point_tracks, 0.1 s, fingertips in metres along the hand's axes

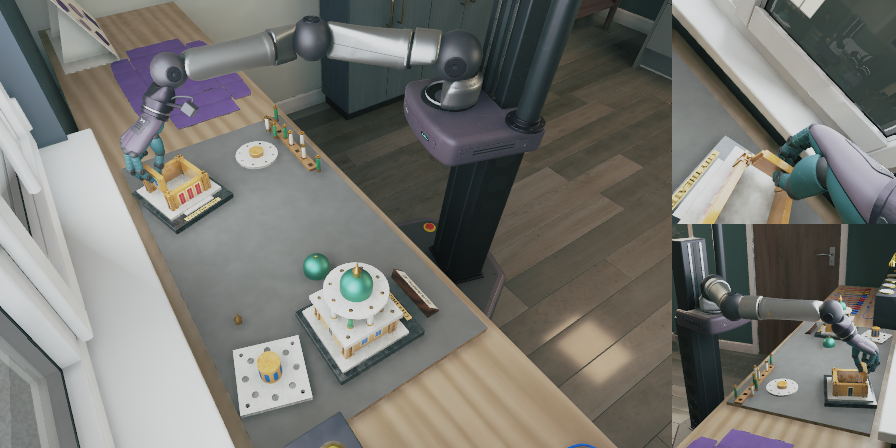R -424 -116 1055, -1 70 71, -67 52 -53, 7, tips 15 35 124, 24 57 125, 6 58 125, -10 43 55, -22 42 51. Base. Camera 798, -1 -69 -73
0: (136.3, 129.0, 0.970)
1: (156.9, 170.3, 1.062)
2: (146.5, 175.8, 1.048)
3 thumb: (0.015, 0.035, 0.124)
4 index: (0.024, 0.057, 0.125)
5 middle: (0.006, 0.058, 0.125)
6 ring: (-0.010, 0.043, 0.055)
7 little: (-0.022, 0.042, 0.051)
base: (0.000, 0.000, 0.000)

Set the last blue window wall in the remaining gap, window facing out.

0: (137.2, 131.7, 0.975)
1: (156.3, 173.4, 1.065)
2: (148.7, 177.4, 1.055)
3 thumb: (0.016, 0.049, 0.119)
4 index: (0.022, 0.050, 0.123)
5 middle: (0.006, 0.051, 0.122)
7 little: (-0.022, 0.042, 0.050)
